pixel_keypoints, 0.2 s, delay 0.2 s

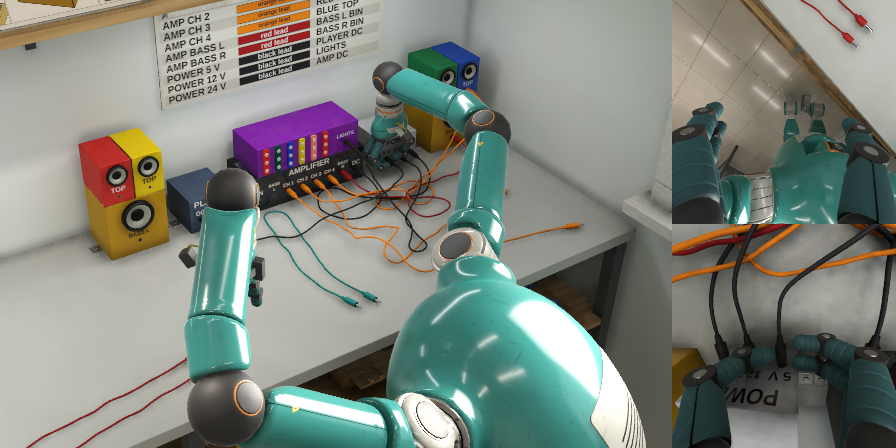R 125 -141 2363, 4 75 66, -84 39 -39, 17, tips 0 -18 130, 12 16 131, -12 16 130. L -143 154 1507, -1 83 56, 29 -53 80, 126, tips 0 75 145, 12 -74 147, -12 -74 147. Base. Camera 1231, 2 -83 -56

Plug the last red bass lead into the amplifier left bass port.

R554337494562395495546405494t500500500i500500500m500500500 L400556500 B500500500
